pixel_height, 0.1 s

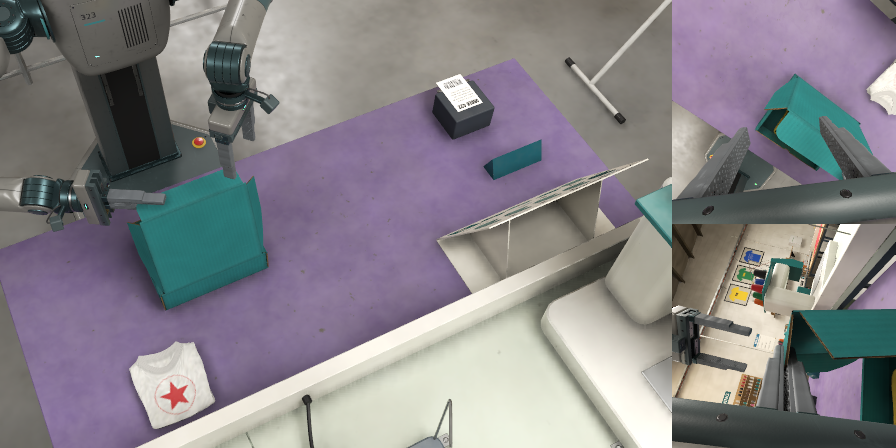R -333 1394 967, 99 -6 -8, 5 99 -9, 2. L -164 1303 1026, 1 100 0, -32 1 -95, 92. Base. Camera 1669, 2 84 55, 100 -2 0

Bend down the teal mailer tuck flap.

R158198282518500510498 L239152366500500500500 B500500500
